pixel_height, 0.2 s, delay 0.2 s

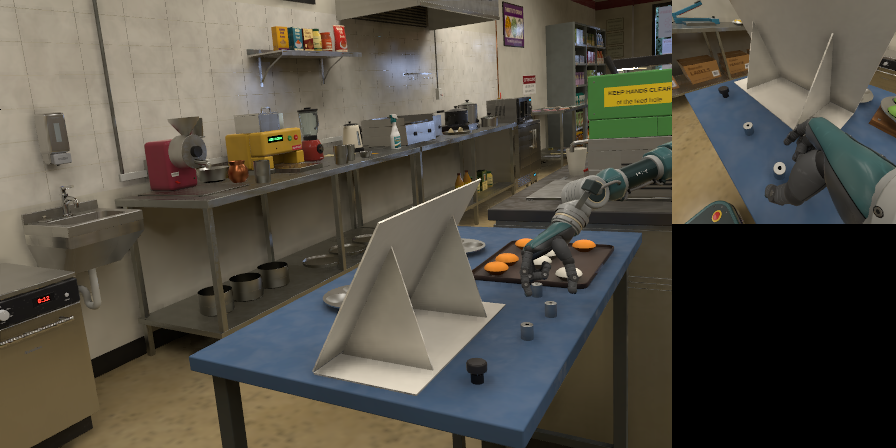R 377 384 1109, -4 84 -54, -100 0 8, 45, tips 15 6 124, 14 87 126, 6 44 74, -10 41 66, -21 39 59. Base. Camera 440, -2 20 98, 100 9 0

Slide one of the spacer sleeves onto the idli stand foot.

R548299031500500500485t500511500i500490500m500500500l499500500 B500500500
